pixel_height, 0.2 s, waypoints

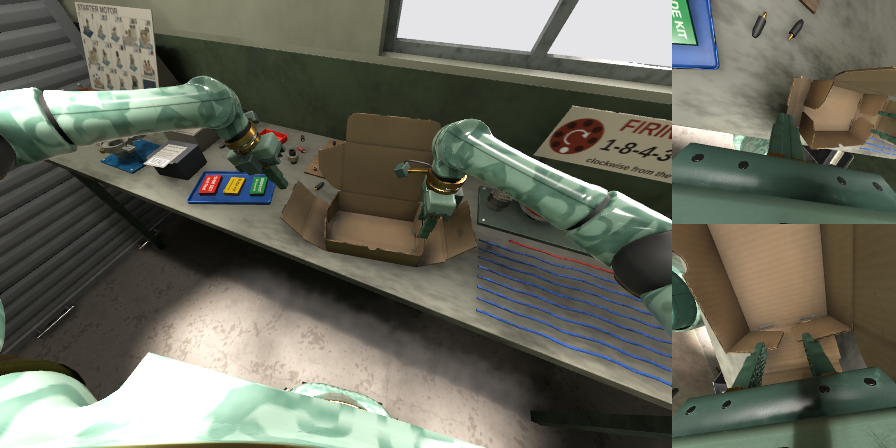R 214 426 338, 0 100 -5, 21 5 98, 49. L -133 370 423, 39 92 6, 91 -37 -20, 0. Base. Camera 511, 0 78 62, 100 0 0

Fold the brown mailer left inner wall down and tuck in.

R422225077499500500501 L279187110501500497500 B500500500
